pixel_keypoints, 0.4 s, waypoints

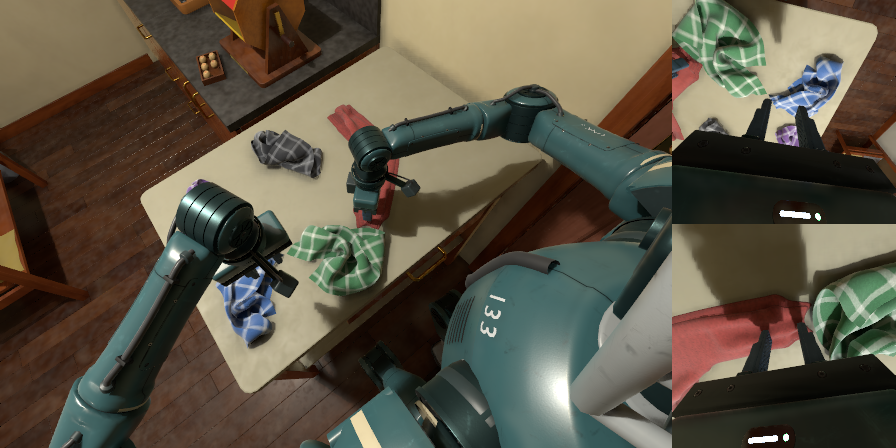R 77 -38 726, 9 44 90, -21 89 -41, 37. L -119 68 527, 3 36 93, -83 54 -17, 35. Base. Camera 1505, -9 -43 -90

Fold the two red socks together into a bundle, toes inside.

R532436522 L406527500 B500500500
